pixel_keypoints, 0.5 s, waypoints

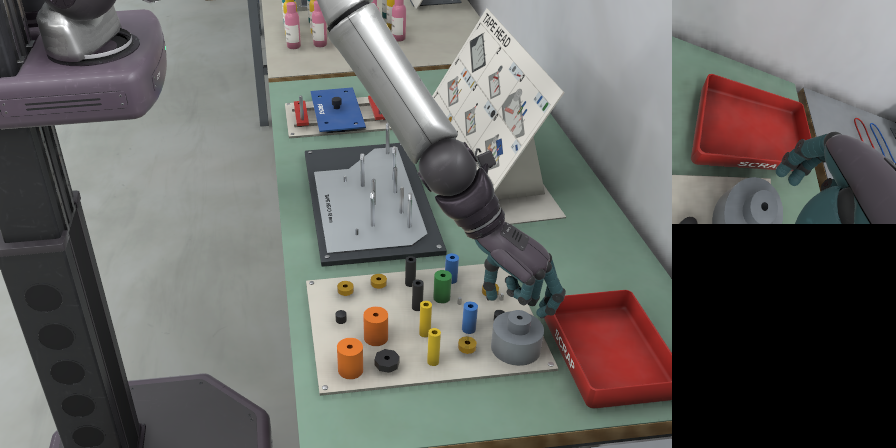R 265 109 1133, 3 82 58, 91 22 -35, 59, tips 15 9 124, 24 84 125, 6 84 125, -10 40 66, -22 39 60. Base. Camera 845, -3 -82 -57

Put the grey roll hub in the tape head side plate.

R692519505655607506712629504t500500500m500500500l501500499 B500500500
